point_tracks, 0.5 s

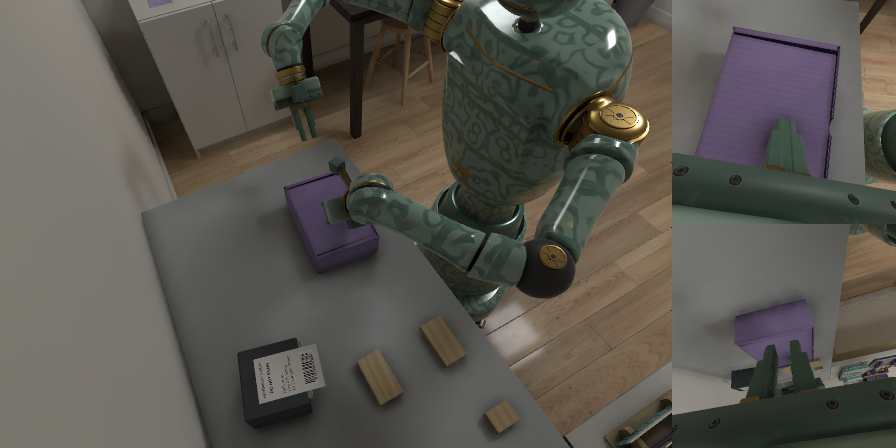R -66 -214 966, 27 92 29, 93 -33 19, 16. L 7 -31 901, -26 5 96, 92 -27 27, 0. Base. Camera 799, -3 -57 -82
0: (292.4, 82.5, 0.931)
1: (300.2, 135.7, 0.963)
2: (314.2, 131.5, 0.969)
10: (354.9, 203.6, 0.785)
11: (342.4, 207.9, 0.904)
12: (334.1, 210.2, 0.898)
base: (0.000, 0.000, 0.000)

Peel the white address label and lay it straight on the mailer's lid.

0: (292.1, 82.8, 0.931)
1: (300.0, 136.0, 0.963)
2: (314.0, 131.8, 0.969)
10: (363.0, 203.9, 0.746)
11: (350.7, 203.5, 0.866)
12: (336.3, 209.6, 0.857)
